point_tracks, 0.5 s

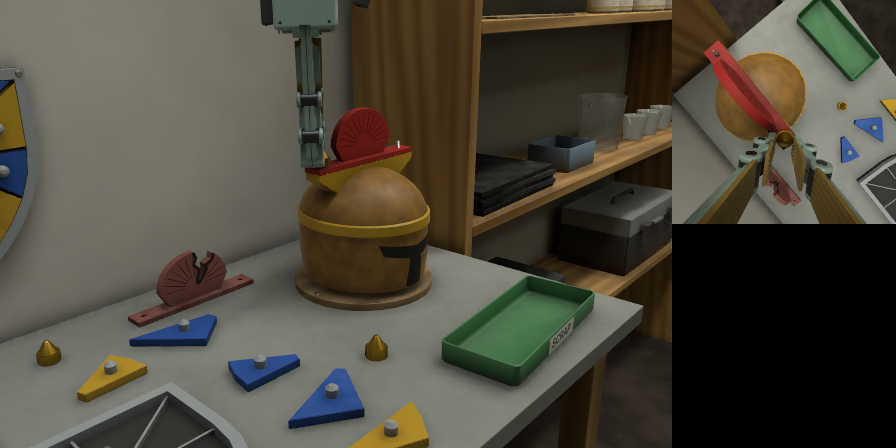R -33 -110 912, 3 95 32, -2 32 -95, 27. Camera 420, -3 -95 -32
0: (308.3, 60.1, 0.874)
1: (312.7, 143.1, 0.934)
2: (310.8, 149.7, 0.890)

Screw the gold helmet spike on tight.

0: (309.3, 59.9, 0.878)
1: (316.7, 143.4, 0.932)
2: (307.5, 148.3, 0.900)
